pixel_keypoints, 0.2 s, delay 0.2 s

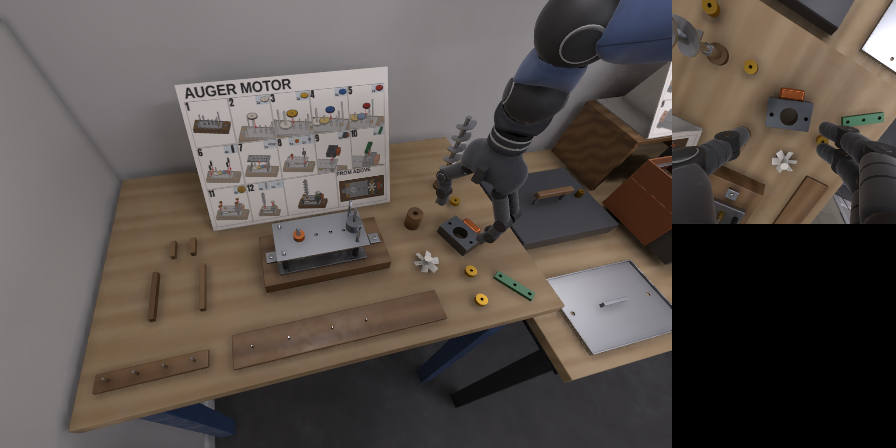R 265 -20 647, -4 60 80, 63 63 -45, 89, tips 0 -57 176, 15 55 178, -15 55 178. Base. Camera 588, 4 -60 -80

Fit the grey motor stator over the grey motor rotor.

R656432544611466541653520535t500500500i500500500m500499500 B500500500
